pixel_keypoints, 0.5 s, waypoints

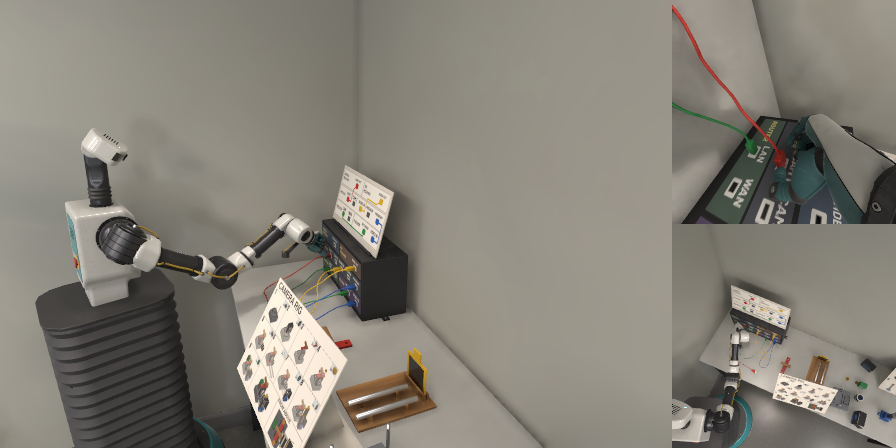R -45 126 1767, 68 60 42, -32 -27 91, 21, tips 17 21 106, 17 72 107, 6 43 74, -10 40 66, -21 39 59. Base. Camera 824, -2 -94 -33

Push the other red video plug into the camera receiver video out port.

R461507462483542450483538446t500500500i500501500m500500499r500500500l500500501 B500500500
